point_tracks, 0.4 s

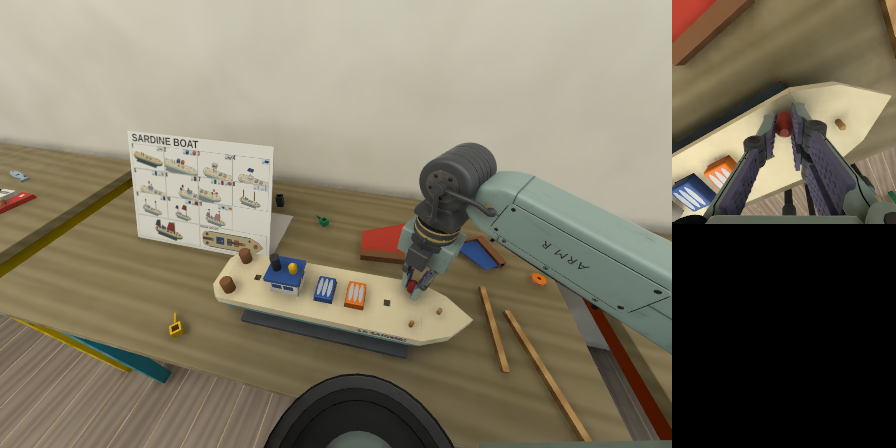R 152 117 473, 0 72 69, 74 47 -49, 15. Base. Head 12 44. Camera 1334, 0 -72 -70
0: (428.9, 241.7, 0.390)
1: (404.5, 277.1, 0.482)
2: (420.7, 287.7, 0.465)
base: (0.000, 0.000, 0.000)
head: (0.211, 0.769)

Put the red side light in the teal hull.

0: (428.3, 243.7, 0.393)
1: (407.5, 280.7, 0.481)
2: (416.6, 286.7, 0.472)
